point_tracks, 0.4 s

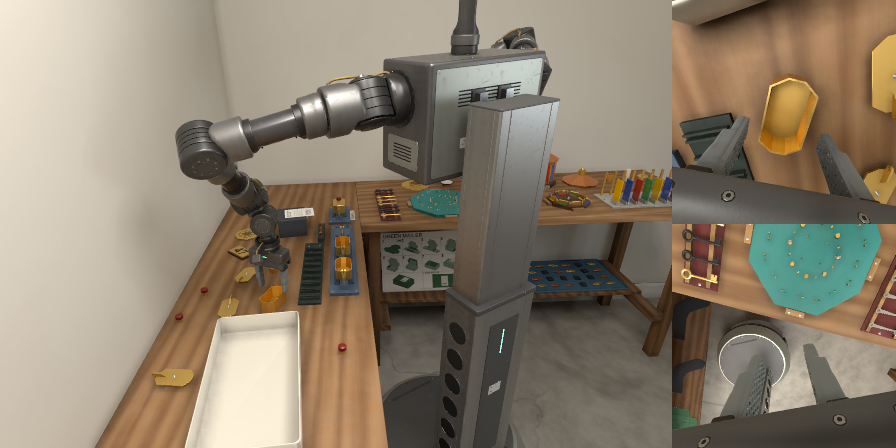R 431 -279 1633, 4 90 44, 88 -24 41, 40. L -185 178 1248, 5 90 43, -91 -14 39, 70. Base. Camera 762, -4 -90 -43
0: (449.6, 119.1, 1.580)
1: (441.2, 151.9, 1.621)
2: (453.2, 149.2, 1.645)
10: (267.5, 247.7, 1.196)
11: (259.3, 280.5, 1.265)
12: (285.3, 286.5, 1.230)
base: (0.000, 0.000, 0.000)

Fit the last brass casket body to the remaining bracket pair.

0: (449.6, 119.2, 1.581)
1: (441.2, 151.9, 1.621)
2: (453.2, 149.2, 1.646)
10: (267.6, 248.6, 1.198)
11: (259.5, 281.3, 1.268)
12: (285.3, 287.4, 1.232)
